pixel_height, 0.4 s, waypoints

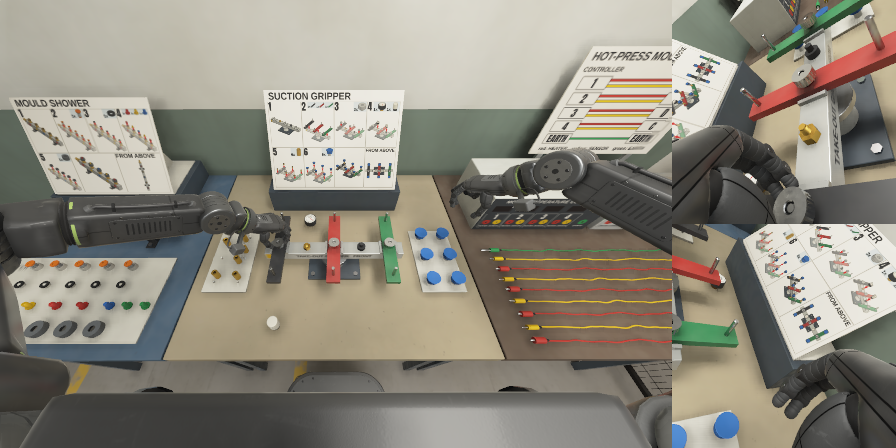R 327 426 381, 0 100 0, -64 0 76, 40, tips 13 13 105, 20 65 106, 5 65 105, -9 34 55, -18 33 50. L -162 528 344, 0 100 0, -85 0 -53, 26, tips 13 -20 105, 20 -58 105, 5 -58 106, -8 -34 55, -18 -33 50. Base. Head 0 52. Camera 648, 0 79 61, 100 0 0

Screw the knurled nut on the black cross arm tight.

R463207221t500500500i500500500m500500500r500500500l500500500 L277242119500515500482t502479493i499509498m499511495r500500498l501499498 B500500500 E501499
